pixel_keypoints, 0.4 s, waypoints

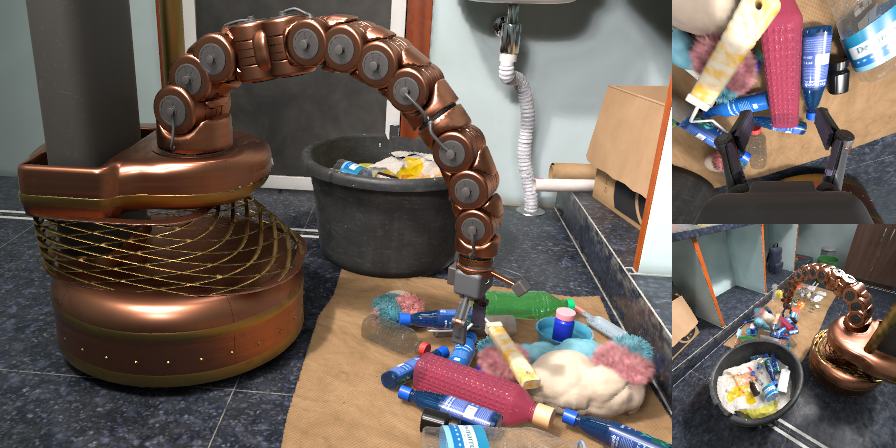R 254 204 1280, -2 93 36, -56 29 -78, 77. Camera 808, 2 -93 -36

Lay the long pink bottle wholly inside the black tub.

R631651532636715530615749532
